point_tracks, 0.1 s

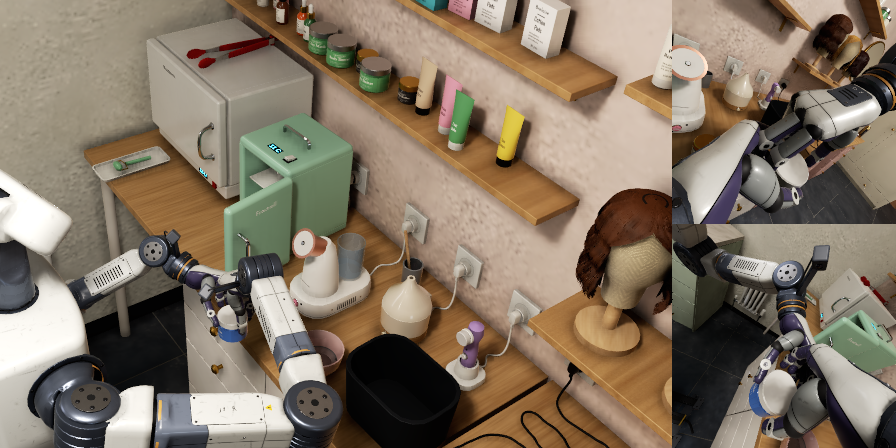R -215 188 1750, -6 78 62, -47 -57 67, 75, tips 15 1 124, 24 91 125, 6 91 126, -10 41 61, -22 40 55. L -217 194 1758, 34 84 -42, -92 20 -35, 55, tips 14 -11 124, 21 -81 125, 4 -82 125, -13 -80 121, -27 -77 109. Base. Camera 2265, 7 -78 -62
0: (231.0, 270.2, 1.676)
1: (240.9, 328.2, 1.718)
2: (223.2, 298.9, 1.782)
3: (0.015, 0.001, 0.124)
4: (0.024, 0.091, 0.125)
5: (0.006, 0.091, 0.126)
6: (-0.010, 0.041, 0.061)
7: (-0.022, 0.040, 0.055)
10: (215.2, 266.1, 1.808)
11: (214.0, 319.8, 1.745)
12: (248.4, 311.4, 1.771)
13: (0.014, -0.011, 0.124)
14: (0.021, -0.081, 0.125)
15: (0.004, -0.082, 0.125)
16: (-0.013, -0.080, 0.121)
17: (-0.027, -0.077, 0.109)
base: (0.000, 0.000, 0.000)

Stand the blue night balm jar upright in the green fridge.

0: (231.1, 264.8, 1.668)
1: (240.6, 323.2, 1.710)
2: (223.2, 294.3, 1.773)
3: (0.015, 0.002, 0.124)
5: (0.006, 0.092, 0.126)
6: (-0.010, 0.041, 0.063)
7: (-0.021, 0.039, 0.058)
10: (215.1, 265.9, 1.808)
11: (217.4, 318.8, 1.747)
12: (245.0, 312.0, 1.768)
13: (0.018, -0.050, 0.115)
14: (0.021, -0.060, 0.122)
15: (0.005, -0.070, 0.123)
16: (-0.012, -0.075, 0.121)
